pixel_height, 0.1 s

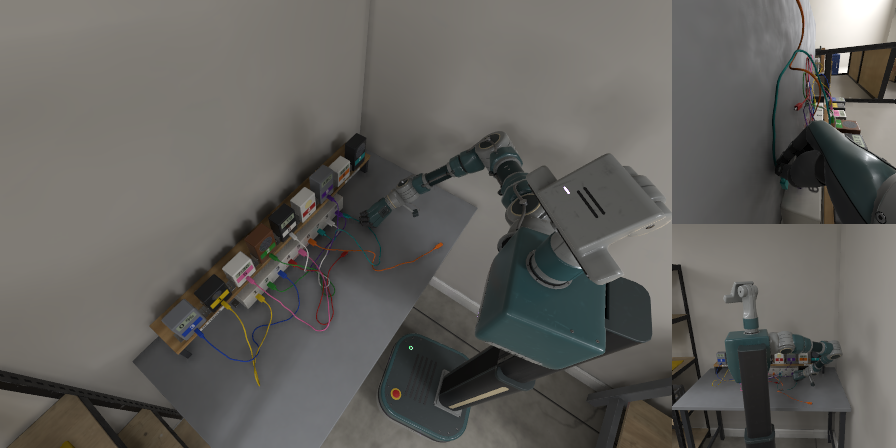R 104 1106 742, -64 70 30, -44 -2 -90, 0, tips 14 42 125, 17 51 125, 6 44 65, -9 40 58, -21 40 53. Base. Camera 1119, 0 83 55, 100 0 0

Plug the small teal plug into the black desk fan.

R366221011500495499500t502513495i502485495m500501498r500500500l500500500 B500500500
